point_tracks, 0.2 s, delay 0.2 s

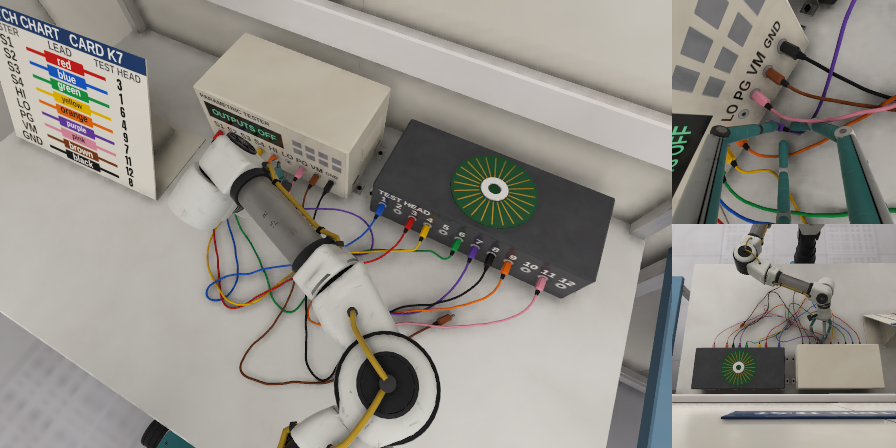R -122 -71 828, 25 -11 96, -33 92 19, 24, tips 0 -17 200, 15 9 199, -18 10 199. Base. Camera 724, 0 -45 -89
0: (255.2, 192.5, 0.712)
1: (282.8, 181.1, 0.824)
2: (276.7, 199.9, 0.832)
3: (0.000, -0.017, 0.200)
4: (0.015, 0.009, 0.199)
5: (-0.018, 0.010, 0.199)
base: (0.000, 0.000, 0.000)

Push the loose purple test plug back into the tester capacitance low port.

0: (255.5, 195.1, 0.713)
1: (282.8, 179.7, 0.821)
2: (277.4, 199.4, 0.833)
3: (0.000, -0.018, 0.200)
5: (-0.018, 0.012, 0.200)
